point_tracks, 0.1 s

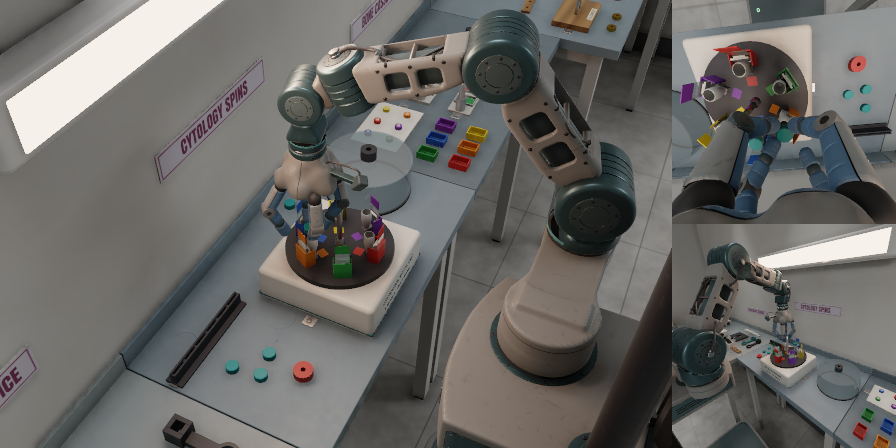R -43 -1 1273, 1 72 69, -98 16 -15, 46, tips 0 -20 158, 20 0 157, 0 44 157, -19 0 157. Base. Camera 1055, -1 -72 -69
0: (307.6, 168.2, 1.190)
1: (328.8, 219.3, 1.278)
2: (291.3, 225.3, 1.269)
3: (0.000, -0.020, 0.158)
4: (0.020, 0.000, 0.157)
5: (0.000, 0.044, 0.157)
6: (-0.019, 0.000, 0.157)
base: (0.000, 0.000, 0.000)

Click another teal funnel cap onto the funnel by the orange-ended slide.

0: (308.3, 170.2, 1.193)
1: (329.4, 221.0, 1.281)
2: (292.0, 227.0, 1.271)
4: (0.018, 0.000, 0.156)
5: (0.000, 0.045, 0.157)
6: (-0.017, 0.000, 0.156)
